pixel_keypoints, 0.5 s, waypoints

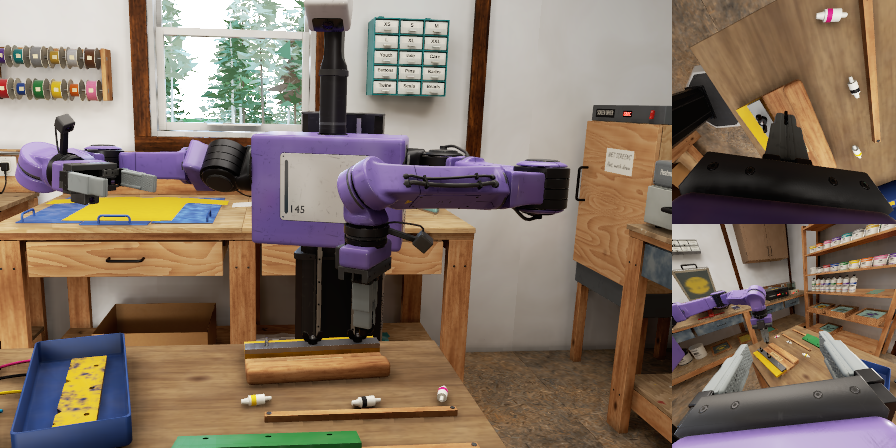R -344 -64 981, 88 18 -44, -47 12 -88, 94. L 45 149 942, -2 98 20, -45 17 -88, 3. Camera 413, 2 -98 -20

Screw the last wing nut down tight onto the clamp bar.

R241425500 L448524511451636514444631507
